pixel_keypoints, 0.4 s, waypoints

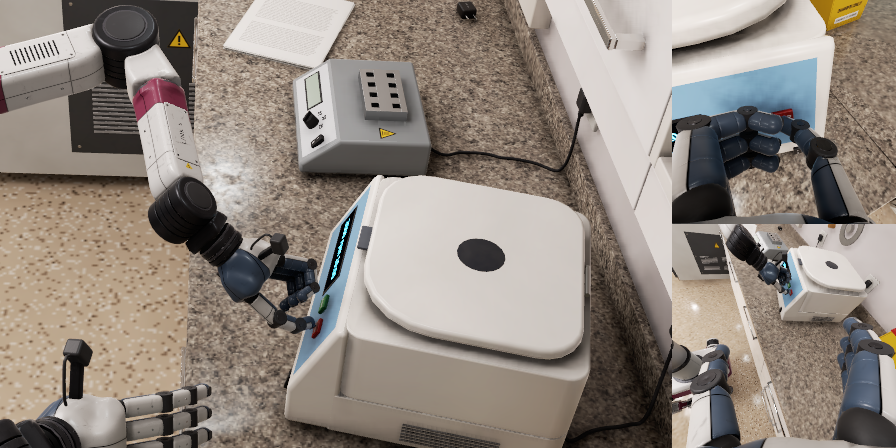R -210 193 1169, 33 -8 94, 94 3 -33, 126, tips 0 -75 145, 23 74 147, 0 74 147, -23 74 147. L -44 135 1583, 71 66 24, -41 67 -62, 0, tips 0 0 145, 23 -11 109, 0 -11 109, -23 -11 109. Camera 1293, 10 -75 -65

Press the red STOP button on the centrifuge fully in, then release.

R236819500 L412563501t500500500i500500500m500500500r500500500
